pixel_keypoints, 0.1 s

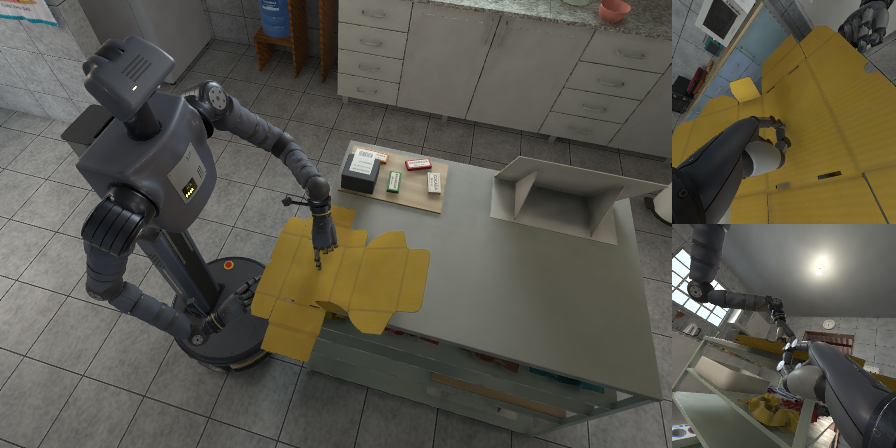R -266 222 1309, 68 -28 67, 43 -60 -68, 0, tips 33 78 95, 29 110 121, 6 40 64, -10 38 59, -22 37 54. L -38 85 1291, 17 51 85, 2 -86 51, 0, tips 33 -78 95, 29 -110 121, 6 -40 64, -10 -38 59, -22 -37 55. Base. Camera 2002, 1 -56 -83

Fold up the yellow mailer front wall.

R395621499425600499426596499t500501500i500500500m500500500r500500500l500500500 L480516510487535512487543514i501516504m500500500r500500500l500500500 B500500500
